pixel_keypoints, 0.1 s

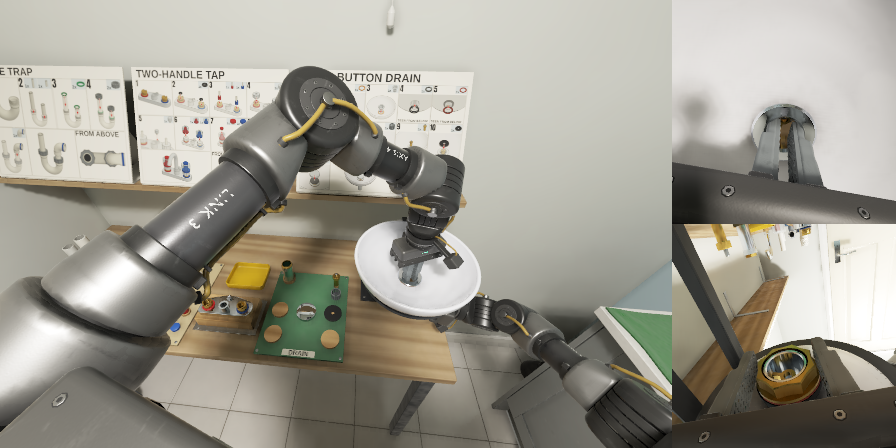R 179 172 656, -96 -28 9, -25 62 -75, 54. L 184 128 619, 0 77 64, -95 20 -24, 10. Base. Head 21 40. Camera 1469, 0 -77 -64

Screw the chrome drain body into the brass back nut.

R612616501567581495566611506 L582523501565578499579572502 E500500
